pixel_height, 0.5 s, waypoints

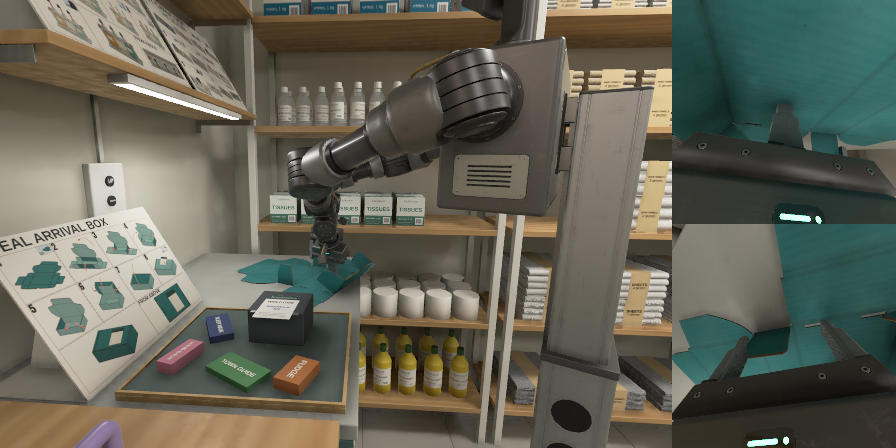R -38 361 1244, -8 100 5, 87 9 -48, 97. L -3 378 1141, 13 89 44, -89 -8 44, 0. Base. Camera 396, 0 18 98, 100 -1 0

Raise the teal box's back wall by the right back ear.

R328257041516500531489 L333274008499500500501
